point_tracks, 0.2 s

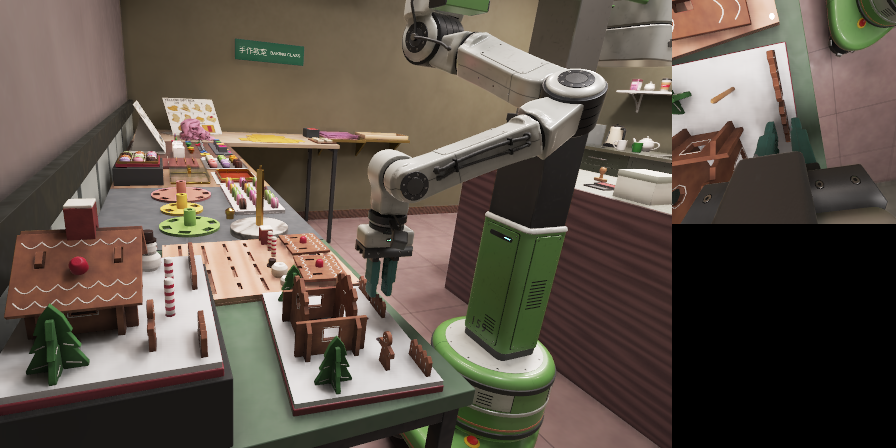R 82 123 791, -8 95 31, 95 -2 31, 21. Base. Camera 404, 7 -95 -31
0: (385.0, 227.9, 0.754)
1: (368.0, 287.9, 0.785)
2: (387.6, 286.4, 0.797)
base: (0.000, 0.000, 0.000)

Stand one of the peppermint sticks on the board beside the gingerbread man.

0: (374.9, 206.8, 0.763)
1: (358.4, 266.9, 0.794)
2: (378.0, 265.8, 0.806)
